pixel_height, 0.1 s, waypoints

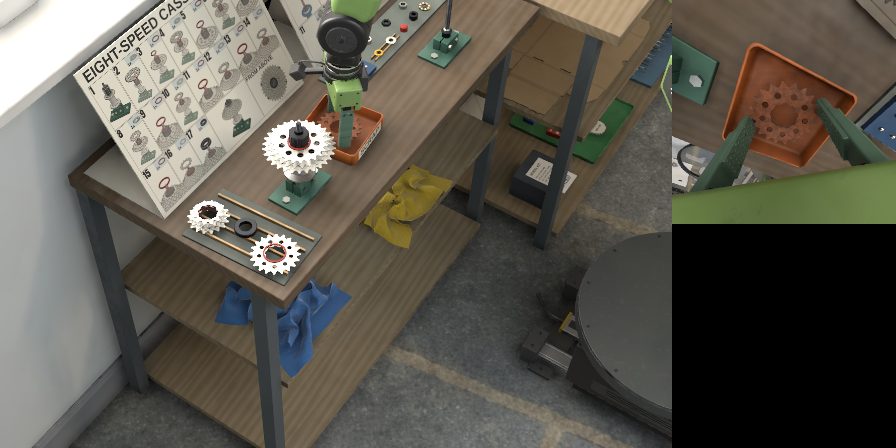R 18 1401 1374, -4 100 -1, -21 0 98, 82. Base. Camera 1427, 1 78 63, 100 -1 0

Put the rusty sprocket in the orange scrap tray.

R338129015500499500494 B500500500
